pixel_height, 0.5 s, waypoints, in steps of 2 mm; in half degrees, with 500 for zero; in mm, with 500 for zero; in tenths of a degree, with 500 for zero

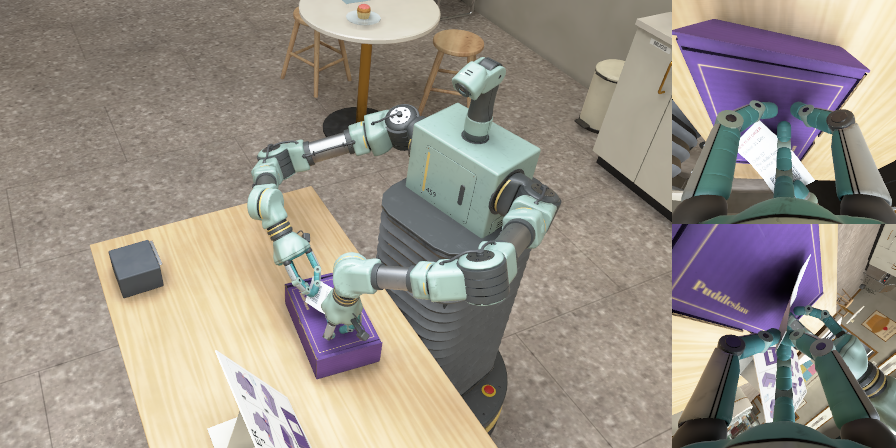R -10 1184 1078, 50 67 -55, 45 -74 -50, 0, tips 0 -12 146, 4 0 146, -7 4 147. L 49 1235 1003, -11 98 18, -49 10 -86, 18, tips 0 17 147, 14 -9 146, -14 -8 147. Base. Camera 2127, 3 67 74, 100 -4 0

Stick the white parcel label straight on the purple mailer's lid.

R312286480499497500500t500504498i492498496m508495495 L336324452501502500503t500501500i503500502m500500500 B500500500
